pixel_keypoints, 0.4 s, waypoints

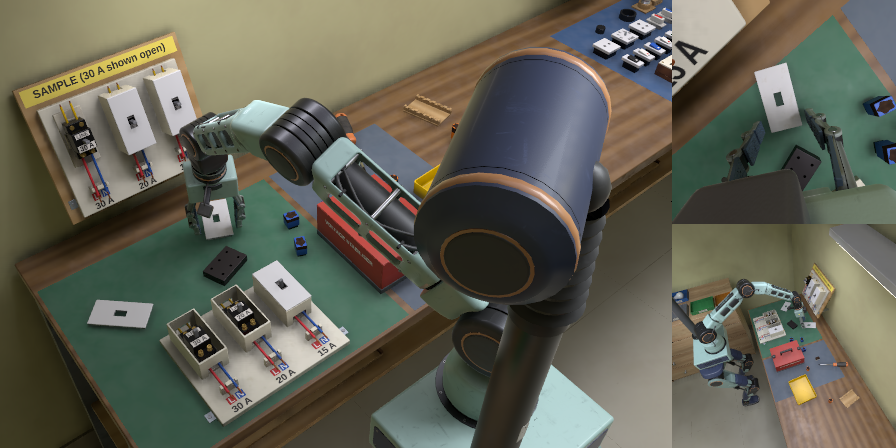R -246 -4 1516, -6 53 84, 97 -17 17, 73. Base. Camera 1920, 1 -70 -71

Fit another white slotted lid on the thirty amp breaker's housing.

R377452505360506505403495505 B500501500
